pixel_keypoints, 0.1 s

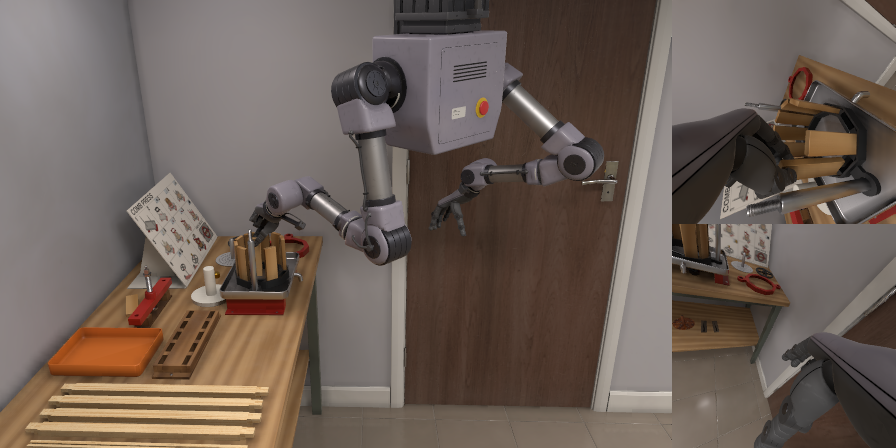R 358 17 1798, -2 98 21, -67 -16 72, 96, tips 15 -12 123, 26 105 124, 5 106 125, -16 106 122, -40 102 103. L -226 49 1615, -56 76 32, -5 36 -93, 5, tips 15 -33 124, 21 -54 126, 5 -53 125, -12 -42 56, -28 -39 51. Base. Camera 815, -3 -93 -36

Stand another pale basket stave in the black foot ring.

R612451500t500500500r500500500 L443478500420527502422523497t504471487i499518492m500514493r500501500l500500500 B500500500
